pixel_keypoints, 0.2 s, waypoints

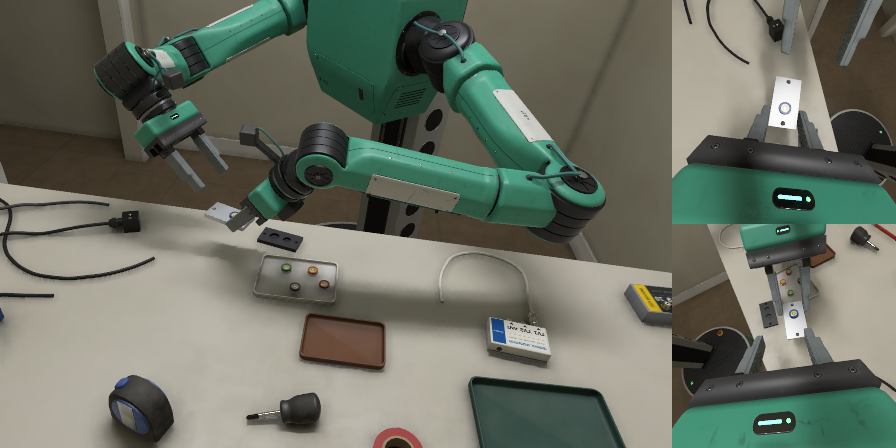R -218 -84 831, 59 78 22, -40 52 -76, 58. L -158 -13 819, -66 40 63, 40 -52 75, 39. Camera 576, 10 -80 -59

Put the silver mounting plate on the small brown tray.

R326311542387379548354413533 L456448487417491471410501506
